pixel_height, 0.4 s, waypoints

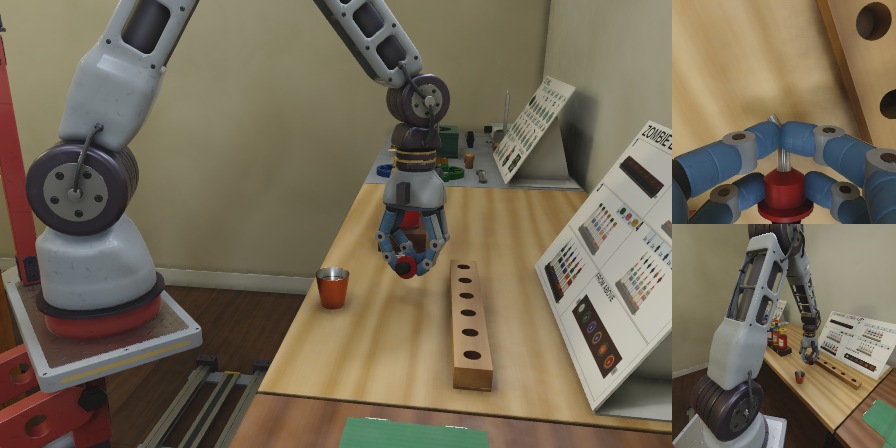R 121 344 849, 1 100 -4, 85 -3 -52, 0, tips 18 -8 143, 18 5 142, -18 18 146, -18 -18 146. Base. Camera 400, 0 31 95, 100 1 0

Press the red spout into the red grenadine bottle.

R410233090474423500500t500503498i500495498m500481492r500519492 B500500500
